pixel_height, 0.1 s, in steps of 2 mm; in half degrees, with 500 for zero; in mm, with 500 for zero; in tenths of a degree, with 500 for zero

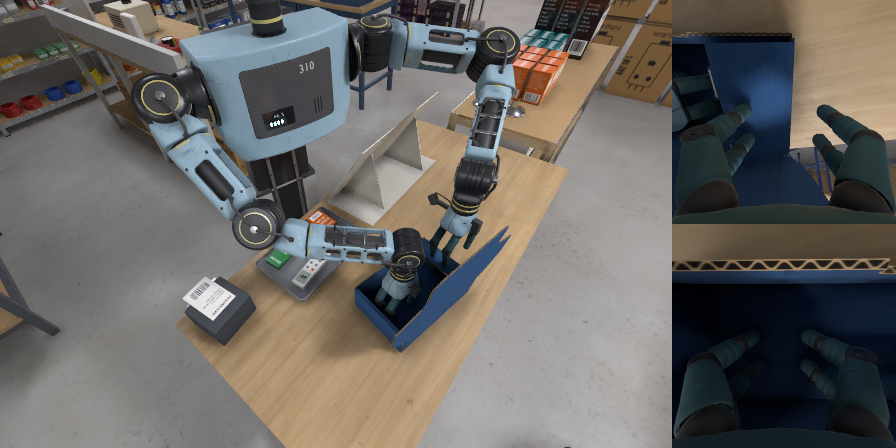R 115 750 399, 0 100 -1, 78 1 62, 41, tips 19 -32 130, 19 25 129, -19 26 129, -19 -30 130. L 252 650 487, -3 100 -8, 78 7 62, 67, tips 19 42 131, 19 -41 131, -19 -42 131, -19 42 131. Base. Camera 1566, -4 74 67, 100 6 0

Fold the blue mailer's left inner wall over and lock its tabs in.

R395302402500500499508t500499501i500508502m500506501r500498501 L443258443510499487501t500499500i500498500m500501500r500499500
